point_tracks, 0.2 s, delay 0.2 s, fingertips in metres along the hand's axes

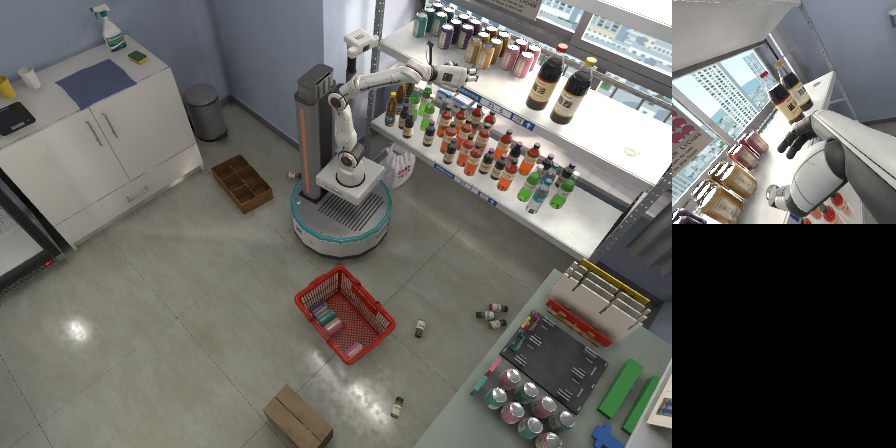R 567 -693 1906, 52 -44 74, 83 46 -31, 60, tips 21 26 176, 34 107 178, 9 107 178, -14 57 94, -30 55 85. Base. Camera 2333, 1 -59 -81
0: (454.5, 71.5, 1.818)
1: (454.7, 63.6, 1.919)
2: (471.3, 69.9, 1.894)
3 thumb: (0.021, 0.026, 0.176)
4 index: (0.034, 0.107, 0.178)
5 middle: (0.009, 0.107, 0.178)
6 ring: (-0.014, 0.057, 0.094)
7 little: (-0.030, 0.055, 0.085)
base: (0.000, 0.000, 0.000)

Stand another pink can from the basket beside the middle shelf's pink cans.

0: (453.5, 82.2, 1.821)
1: (454.6, 72.5, 1.918)
2: (470.4, 81.0, 1.898)
